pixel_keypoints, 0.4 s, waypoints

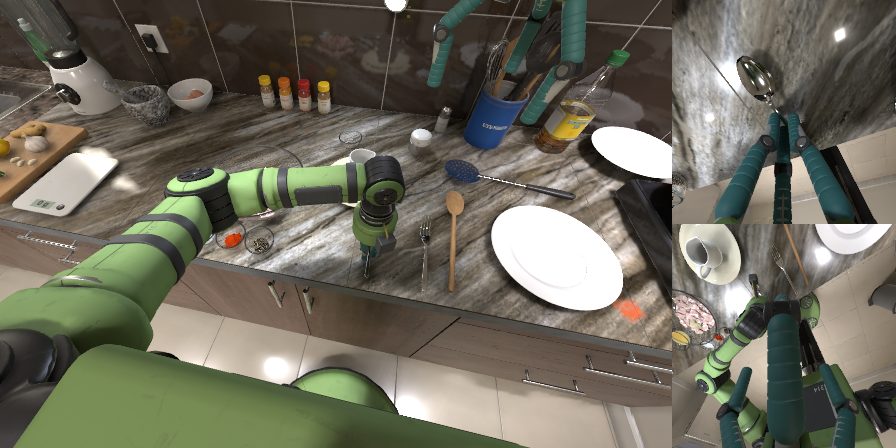R 163 -142 286, 0 58 81, 98 17 -12, 102. L 74 65 615, -1 58 81, 98 16 -11, 11. Camera 1428, 0 -58 -81

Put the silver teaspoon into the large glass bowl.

R728099499590292501713311499 L479410436488476443478477436
